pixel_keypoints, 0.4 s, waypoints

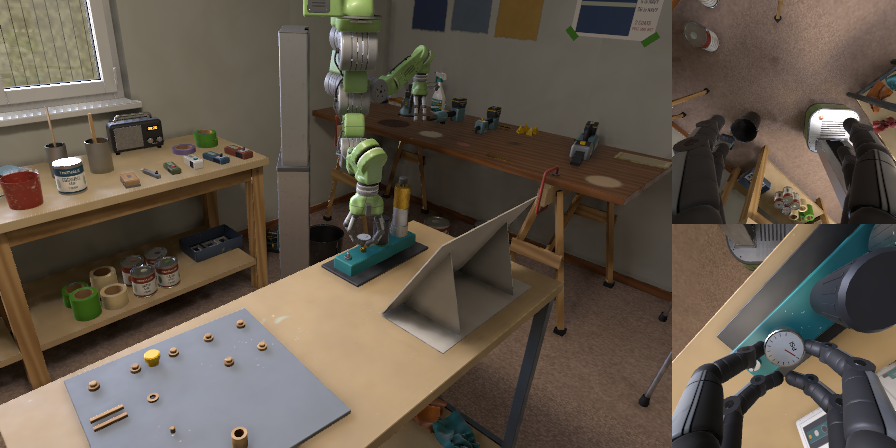R 81 49 1399, -3 90 44, 100 0 5, 38, tips 18 -25 146, 18 28 147, -18 9 141, -18 -9 141. L 366 -496 2213, -3 90 44, 4 44 -90, 126, tips 18 74 147, 18 -74 147, -18 -74 147, -18 74 147. Base. Camera 751, 2 -90 -44

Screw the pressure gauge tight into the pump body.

R524465504517518515528526493t501505499i500491498m500511504r500490504 L582296500 B500500500
